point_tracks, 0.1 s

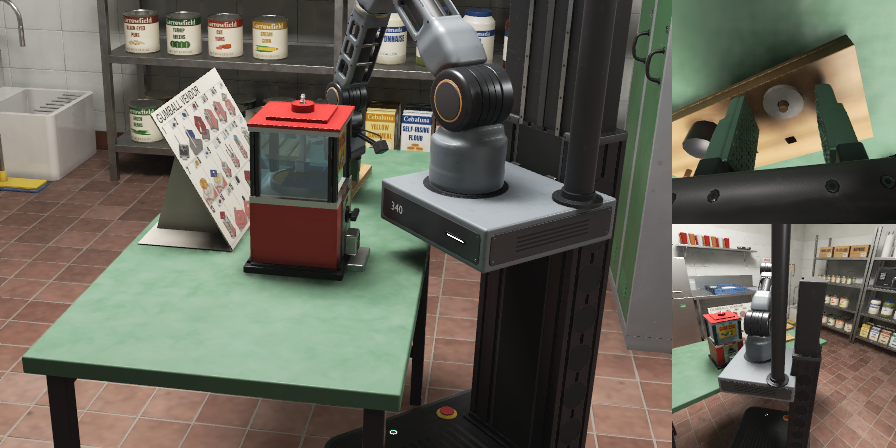R 20 -103 2102, -1 93 37, -50 31 -81, 48. Base. Camera 718, 2 -93 -37
0: (344.8, 125.5, 2.058)
1: (351.1, 173.1, 2.130)
2: (336.3, 181.3, 2.075)
base: (0.000, 0.000, 0.000)

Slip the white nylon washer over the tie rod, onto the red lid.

0: (344.7, 129.5, 2.061)
1: (351.0, 176.9, 2.133)
2: (336.2, 185.2, 2.078)
